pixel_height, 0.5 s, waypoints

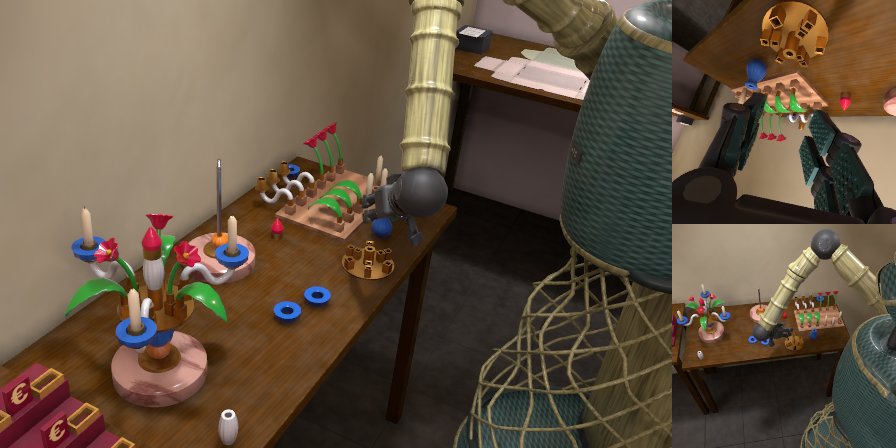R 149 709 1205, -17 62 77, -98 0 -22, 47. Base. Camera 885, 4 53 85, 100 -8 0

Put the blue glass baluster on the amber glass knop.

R407211141500502500500 B500500500
